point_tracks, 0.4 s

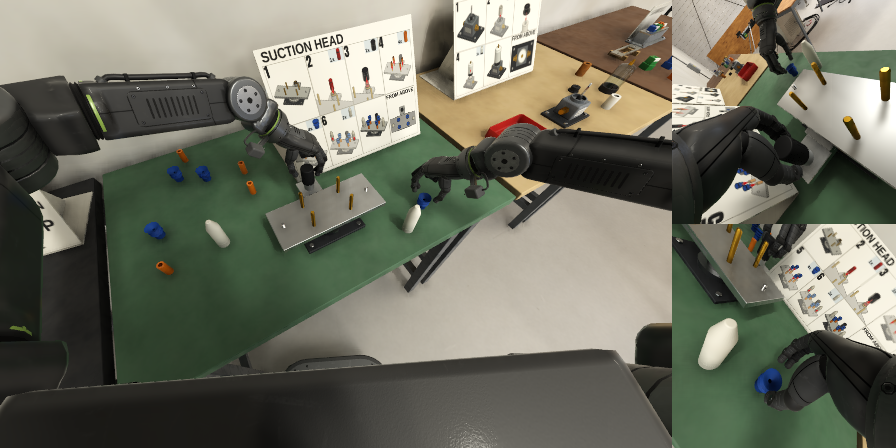R 215 -74 594, 0 54 84, -72 -58 37, 41, tips 13 12 104, 20 66 106, 5 67 105, -8 34 55, -18 33 50. L -68 -121 575, -3 55 84, -97 19 -16, 37, tips 13 -15 105, 20 -64 106, 6 -64 105, -8 -33 55, -18 -33 49. Base. Camera 507, 0 -55 -84
0: (444.1, 152.2, 0.493)
1: (436.9, 198.6, 0.582)
2: (414.7, 184.9, 0.605)
3: (0.013, 0.012, 0.104)
4: (0.020, 0.066, 0.106)
5: (0.005, 0.067, 0.105)
6: (-0.008, 0.034, 0.055)
7: (-0.018, 0.033, 0.050)
10: (300.9, 124.8, 0.475)
11: (293.0, 172.3, 0.571)
12: (317.3, 168.5, 0.580)
13: (0.013, -0.015, 0.105)
14: (0.020, -0.064, 0.106)
15: (0.006, -0.064, 0.105)
16: (-0.008, -0.033, 0.055)
17: (-0.018, -0.033, 0.049)
base: (0.000, 0.000, 0.000)

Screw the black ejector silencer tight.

0: (444.6, 152.1, 0.493)
1: (437.4, 198.6, 0.582)
2: (415.1, 184.8, 0.605)
6: (-0.009, 0.033, 0.056)
7: (-0.018, 0.033, 0.049)
10: (300.6, 125.2, 0.474)
11: (298.1, 178.5, 0.561)
12: (313.8, 164.1, 0.586)
13: (0.013, -0.014, 0.104)
15: (0.006, -0.065, 0.105)
17: (-0.017, -0.033, 0.050)
